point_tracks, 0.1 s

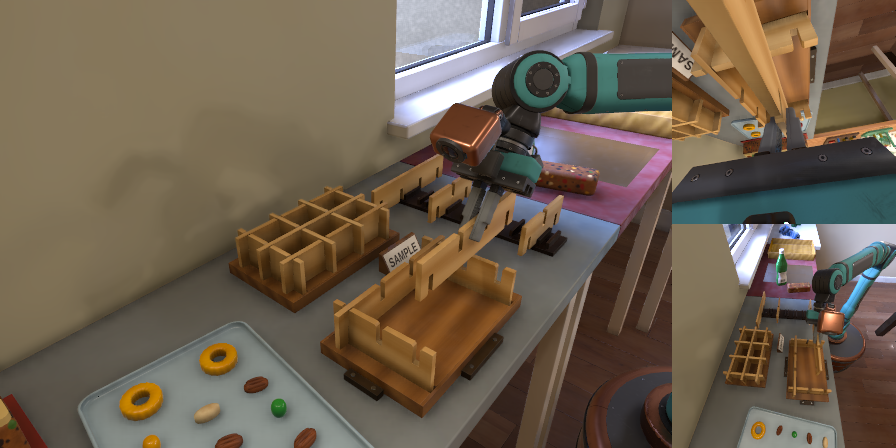R 197 10 719, -36 93 5, 74 31 -60, 8. Camera 1488, -4 -87 -50
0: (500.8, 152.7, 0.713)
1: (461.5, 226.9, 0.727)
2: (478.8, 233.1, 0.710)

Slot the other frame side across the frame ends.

0: (500.0, 173.7, 0.667)
1: (460.6, 253.4, 0.678)
2: (473.8, 258.6, 0.666)
